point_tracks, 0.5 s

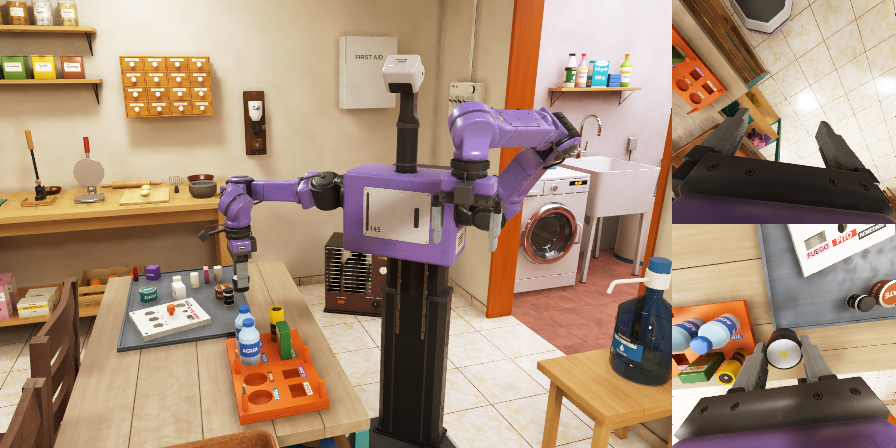R -259 150 1387, 1 95 30, -36 -28 89, 46. L 243 30 961, 0 96 29, 90 12 -42, 94. Base. Camera 1534, 0 -96 -29
0: (237.1, 236.4, 1.352)
1: (242.2, 282.7, 1.358)
2: (237.6, 273.6, 1.417)
10: (468.0, 176.4, 0.927)
11: (494.6, 243.2, 0.937)
12: (433.9, 235.0, 0.985)
base: (0.000, 0.000, 0.000)

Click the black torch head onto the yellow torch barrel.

0: (265.2, 248.9, 1.259)
1: (271.9, 296.6, 1.278)
2: (266.5, 286.7, 1.328)
10: (468.4, 176.5, 0.926)
11: (494.9, 243.3, 0.937)
12: (434.2, 235.1, 0.985)
